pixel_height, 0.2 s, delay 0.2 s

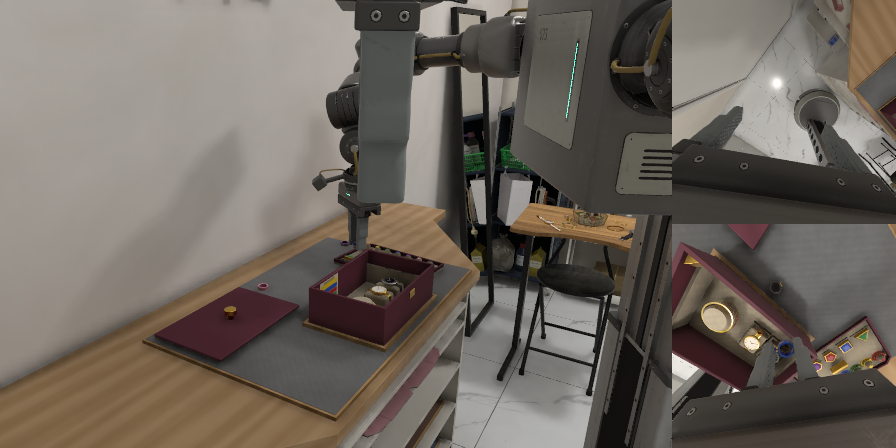R 53 419 1108, 0 100 0, -41 0 91, 26. L 24 60 303, 0 100 0, 4 0 100, 110. Base. Camera 552, 1 32 95, 100 -2 0

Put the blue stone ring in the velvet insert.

R381230119500536500474 L377148492500500500500 B500500500
